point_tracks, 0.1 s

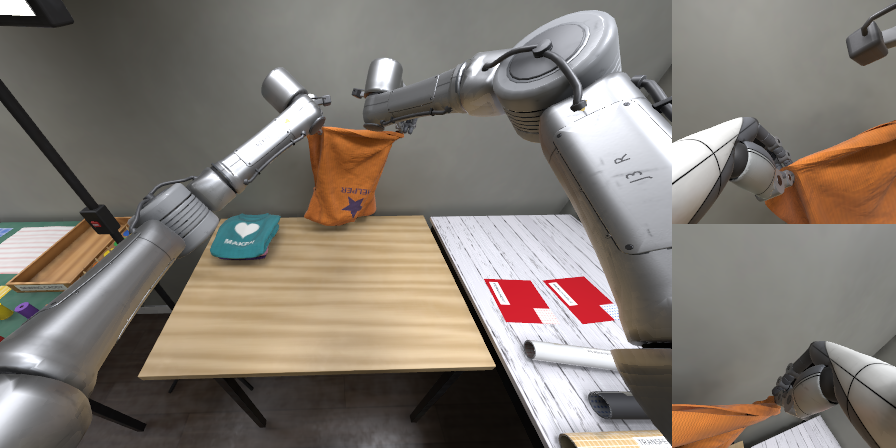R 206 -296 757, 22 55 81, 61 -73 33, 0, tips 19 51 132, 26 59 137, 7 54 133, -11 52 131. L -53 -292 752, 23 45 86, 2 89 -46, 0, tips 18 -46 133, 25 -62 136, 7 -61 135, -11 -55 132. Base. Camera 676, 0 -76 -65
0: (400.9, 90.0, 0.660)
1: (399.3, 130.0, 0.753)
2: (402.7, 126.2, 0.760)
3: (0.019, 0.051, 0.132)
4: (0.026, 0.059, 0.137)
5: (0.007, 0.054, 0.133)
6: (-0.011, 0.052, 0.131)
10: (305.0, 93.7, 0.648)
11: (317.9, 131.1, 0.747)
12: (318.0, 126.6, 0.756)
13: (0.018, -0.046, 0.133)
14: (0.025, -0.062, 0.136)
15: (0.007, -0.061, 0.135)
16: (-0.011, -0.055, 0.132)
base: (0.000, 0.000, 0.000)

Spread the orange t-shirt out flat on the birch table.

0: (400.7, 97.0, 0.667)
1: (399.1, 135.7, 0.761)
2: (402.3, 131.8, 0.768)
3: (0.020, 0.068, 0.124)
4: (0.022, 0.044, 0.130)
5: (0.006, 0.050, 0.132)
10: (305.4, 100.2, 0.655)
11: (318.2, 136.5, 0.754)
12: (318.3, 131.9, 0.763)
13: (0.020, -0.066, 0.123)
14: (0.022, -0.047, 0.130)
15: (0.006, -0.054, 0.132)
